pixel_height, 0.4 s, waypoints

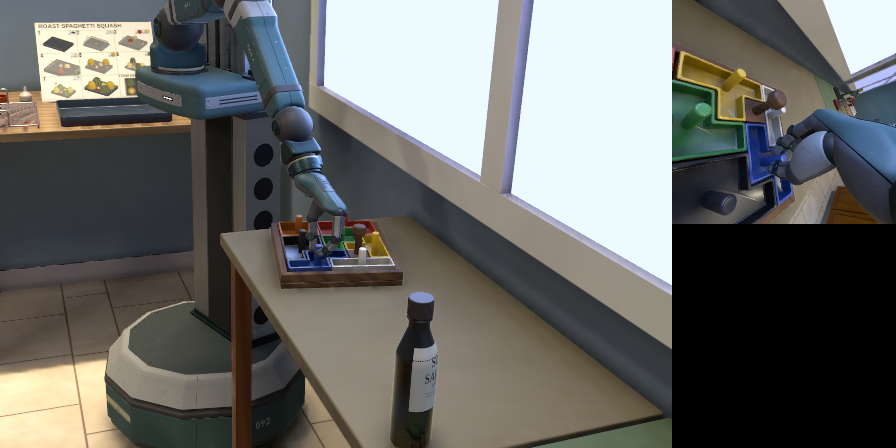R -10 590 1439, -18 97 -17, 76 3 -64, 8, tips 16 34 124, 24 57 125, 6 59 125. Base. Camera 647, 1 35 94, 100 -4 0

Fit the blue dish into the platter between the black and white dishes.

R318247057500500500512t500495500i500508500m500506500 B500500500
